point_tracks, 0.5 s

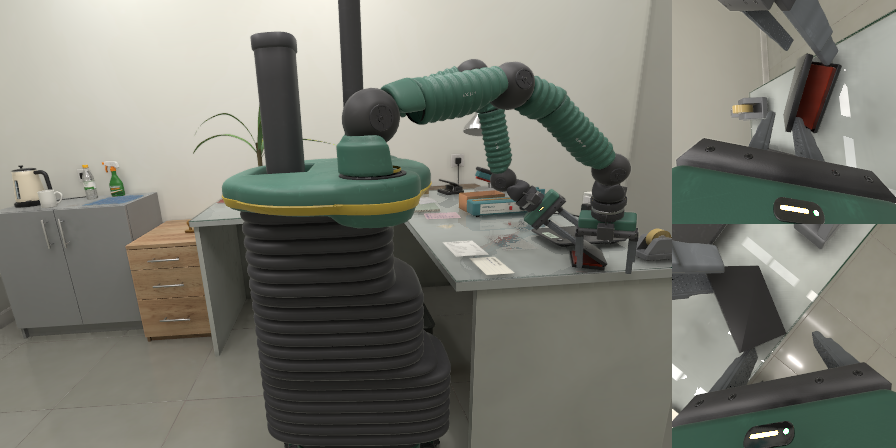R 681 103 962, 25 86 44, 79 8 -60, 90. L 693 33 1072, 75 63 -21, -49 73 48, 30. Base. Camera 1174, -6 -96 -26
0: (605.5, 222.8, 0.909)
1: (576.9, 260.6, 0.995)
2: (629.9, 266.7, 0.928)
10: (542.9, 208.3, 1.097)
11: (572.3, 240.9, 1.084)
12: (586.4, 228.2, 1.060)
base: (0.000, 0.000, 0.000)

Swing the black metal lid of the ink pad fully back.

0: (606.1, 225.8, 0.910)
1: (577.5, 263.3, 0.996)
2: (630.5, 269.6, 0.929)
10: (551.4, 202.6, 1.092)
11: (580.2, 236.5, 1.076)
12: (595.0, 223.8, 1.052)
